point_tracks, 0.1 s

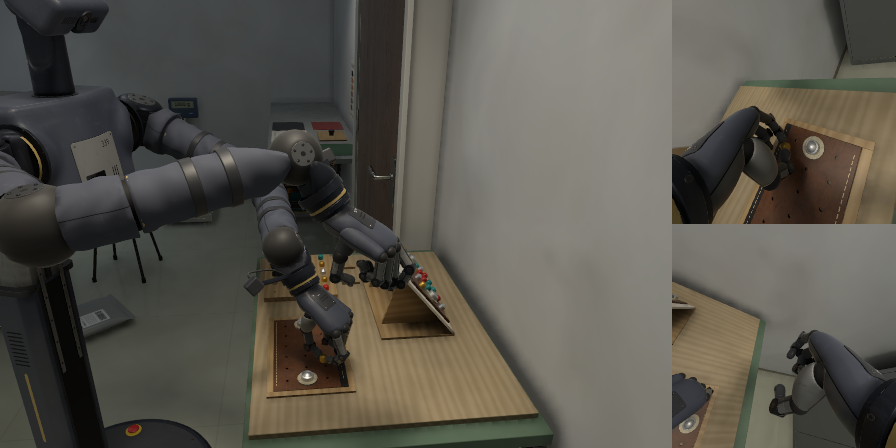R 50 96 733, -1 92 39, 98 9 -18, 28, tips 16 17 107, 16 77 108, 6 43 74, -10 40 66, -21 39 59. L -19 249 916, -1 92 40, -83 -23 50, 3, tips 18 -34 106, 19 -58 108, 7 -45 62, -11 -43 56, -22 -42 51. Base. Camera 625, 1 -92 -39
0: (372.6, 212.3, 0.686)
1: (352.9, 287.2, 0.737)
2: (385.7, 291.0, 0.728)
3: (0.016, 0.017, 0.107)
4: (0.016, 0.077, 0.108)
5: (0.006, 0.043, 0.074)
6: (-0.010, 0.040, 0.066)
7: (-0.021, 0.039, 0.059)
10: (324.8, 303.3, 0.869)
11: (319.3, 357.4, 0.922)
12: (329.5, 361.9, 0.910)
13: (0.018, -0.034, 0.106)
14: (0.019, -0.058, 0.108)
15: (0.007, -0.045, 0.062)
16: (-0.011, -0.043, 0.056)
17: (-0.022, -0.042, 0.051)
base: (0.000, 0.000, 0.000)

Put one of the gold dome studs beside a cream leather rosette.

0: (372.5, 211.9, 0.687)
1: (352.8, 286.7, 0.738)
2: (385.7, 290.5, 0.729)
3: (0.016, 0.017, 0.106)
7: (-0.021, 0.039, 0.058)
10: (328.2, 309.4, 0.860)
11: (323.3, 364.3, 0.912)
12: (332.6, 368.5, 0.901)
13: (0.019, -0.042, 0.102)
14: (0.021, -0.049, 0.103)
16: (-0.011, -0.043, 0.055)
17: (-0.021, -0.041, 0.051)
